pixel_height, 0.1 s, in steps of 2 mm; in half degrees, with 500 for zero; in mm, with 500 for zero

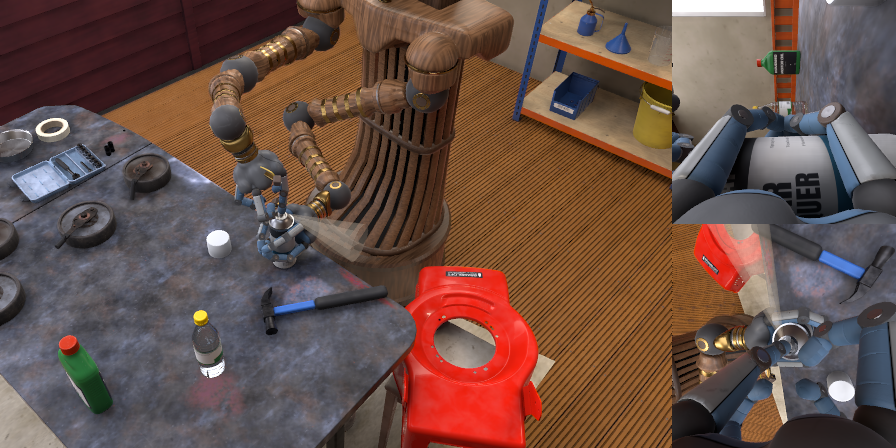R -141 1140 1197, 38 93 -4, -92 38 10, 15, tips 0 0 179, 34 0 132, 0 34 132, -34 0 132. L -188 1246 1148, -69 3 -73, -49 71 50, 2, tips 0 10 170, 9 1 170, 0 -12 170, -10 1 169. Camera 2064, 0 71 71, 100 0 0

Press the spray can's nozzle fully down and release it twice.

R279213453501500500499t500500500i500500500m500499500r500500500 L263249409501500500498t503474477i475510481m505513492r519511487
